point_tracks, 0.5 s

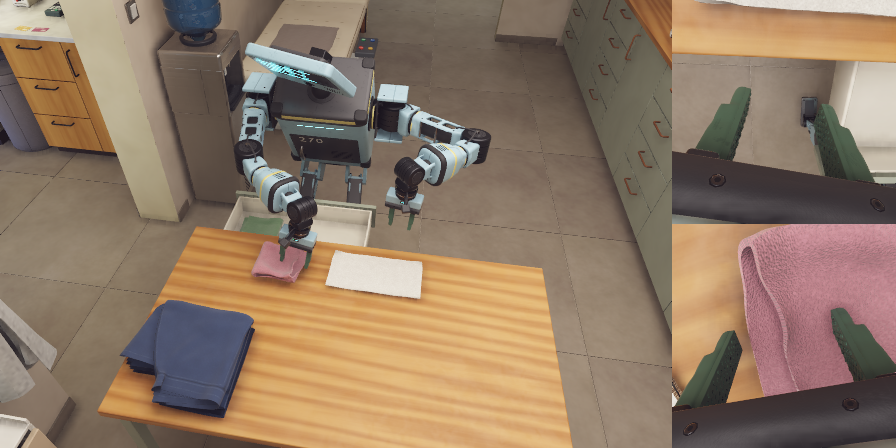R -134 119 1600, -16 78 61, -96 -28 10, 73. L 210 -2 1615, -5 74 67, -94 -26 22, 52. Base. Camera 2033, 0 -72 -69
0: (297.8, 231.2, 1.527)
1: (307.2, 263.7, 1.595)
2: (280.1, 255.6, 1.605)
10: (404.4, 193.8, 1.534)
11: (388.6, 219.5, 1.623)
12: (410.0, 225.3, 1.607)
base: (0.000, 0.000, 0.000)

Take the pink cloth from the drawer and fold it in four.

0: (299.8, 235.4, 1.545)
1: (308.6, 267.5, 1.613)
2: (281.8, 259.3, 1.622)
10: (404.3, 193.9, 1.534)
11: (388.6, 219.6, 1.623)
12: (409.9, 225.3, 1.607)
